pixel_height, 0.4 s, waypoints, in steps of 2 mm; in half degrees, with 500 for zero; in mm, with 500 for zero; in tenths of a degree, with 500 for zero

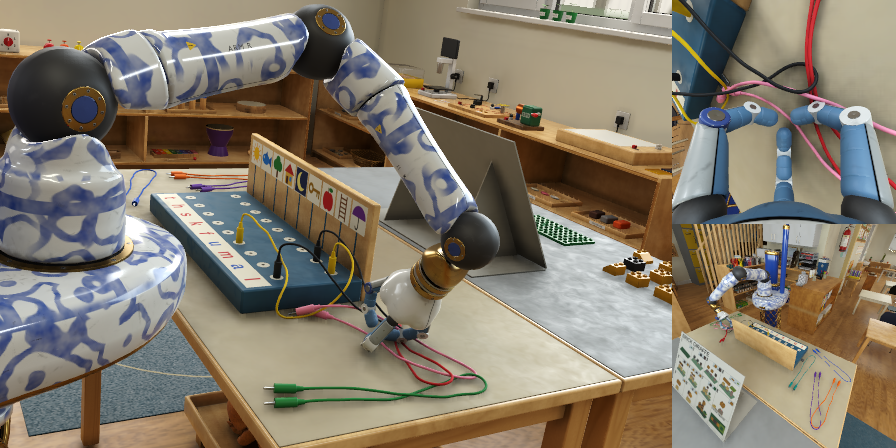R 118 495 1044, -36 80 48, 48 60 -64, 17, tips 0 -16 133, 16 8 133, -14 8 133. Base. Camera 1244, 4 30 95, 99 -12 0

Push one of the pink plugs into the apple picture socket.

R372334374500500500486t500507500i493498500m508495500 B500500500
